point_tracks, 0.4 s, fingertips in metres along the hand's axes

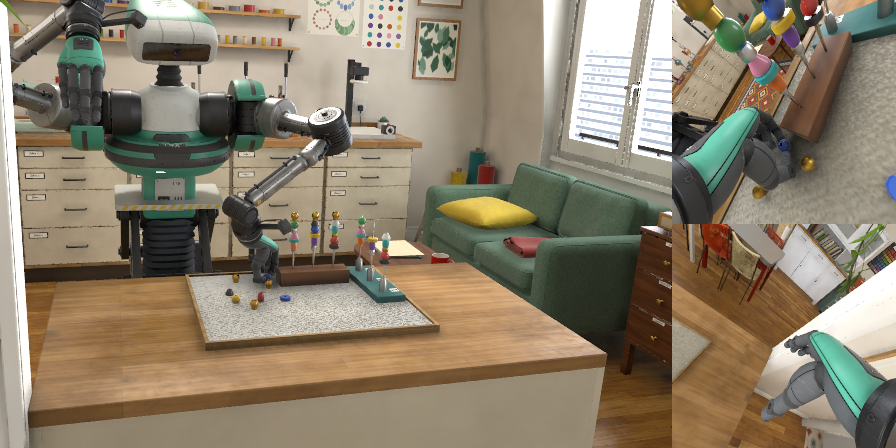R -443 -205 1264, -5 97 25, 30 25 -92, 96, tips 15 -12 123, 21 106 124, 4 106 125, -13 107 122, -28 104 102. L -169 138 1652, -6 97 25, -36 22 -91, 7, tips 17 -30 107, 18 -61 108, 7 -43 74, -10 -40 66, -22 -39 59. Base. Camera 563, 5 -97 -25
0: (90.0, 43.0, 1.235)
1: (93.0, 107.6, 1.318)
2: (91.5, 114.2, 1.211)
3 thumb: (0.015, -0.012, 0.123)
4 index: (0.021, 0.106, 0.124)
5 middle: (0.004, 0.106, 0.125)
6 ring: (-0.013, 0.107, 0.122)
7 little: (-0.028, 0.104, 0.102)
10: (265.7, 232.4, 1.622)
11: (261.4, 282.5, 1.640)
12: (266.6, 279.2, 1.665)
13 thumb: (0.017, -0.030, 0.107)
14 index: (0.018, -0.061, 0.108)
15 middle: (0.007, -0.043, 0.074)
16 ring: (-0.010, -0.040, 0.066)
17 little: (-0.022, -0.039, 0.059)
base: (0.000, 0.000, 0.000)

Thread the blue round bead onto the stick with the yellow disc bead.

0: (89.9, 43.0, 1.234)
1: (93.0, 107.6, 1.318)
2: (91.5, 114.4, 1.211)
10: (266.0, 231.2, 1.620)
11: (262.4, 280.9, 1.642)
12: (266.2, 278.5, 1.660)
13 thumb: (0.018, -0.033, 0.105)
14 index: (0.019, -0.058, 0.106)
15 middle: (0.007, -0.043, 0.069)
16 ring: (-0.010, -0.040, 0.061)
17 little: (-0.021, -0.039, 0.056)
